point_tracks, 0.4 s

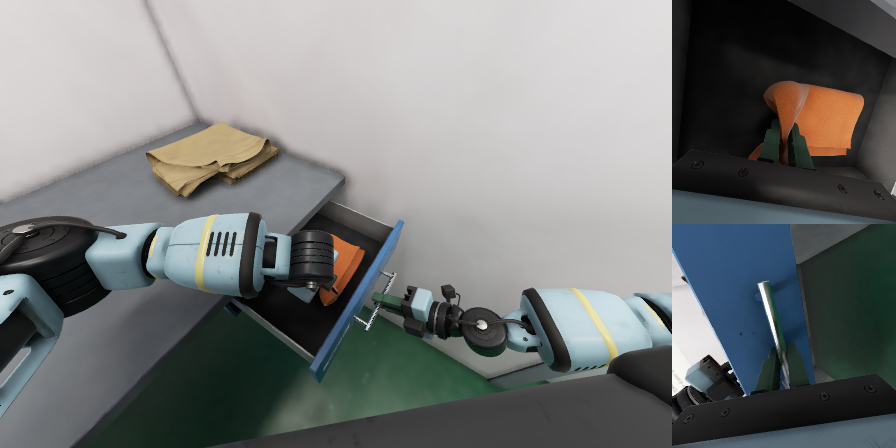R 102 181 532, -78 -6 63, 36 77 52, 12. L -49 135 536, -5 39 92, 52 -77 36, 12. Base. Head -8 48. Camera 1234, 0 -67 -74
0: (430.9, 315.4, 0.457)
1: (376.3, 295.2, 0.524)
2: (379.8, 303.2, 0.540)
10: (312.9, 268.9, 0.426)
11: (318.3, 273.5, 0.542)
12: (311.0, 285.1, 0.530)
base: (0.000, 0.000, 0.000)
head: (-0.139, 0.838)

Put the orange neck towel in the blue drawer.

0: (431.2, 314.3, 0.456)
1: (377.3, 295.5, 0.527)
2: (379.4, 300.6, 0.537)
10: (306.6, 285.0, 0.434)
11: (313.6, 286.1, 0.549)
12: (307.6, 295.9, 0.540)
